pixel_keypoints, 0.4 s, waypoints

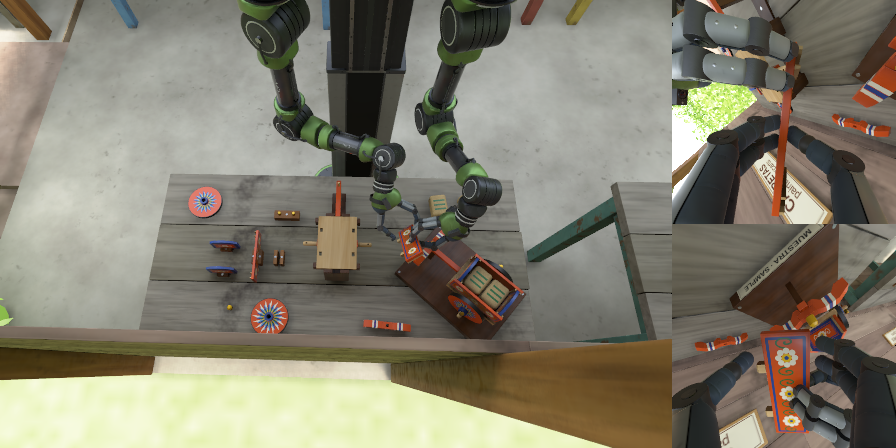R 208 17 1181, 53 78 34, 85 -48 -24, 66, tips 0 -42 145, 12 41 147, -12 41 147. L 232 46 1125, -81 35 47, 53 76 37, 2, tips 0 10 144, 12 -10 146, -12 -9 146. Base. Camera 1302, -2 -35 -94

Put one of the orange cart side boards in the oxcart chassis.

R542445489t500500500i500501500m500500500 L617501500579524498577520501t500479488i500517492m500517492 B501500500
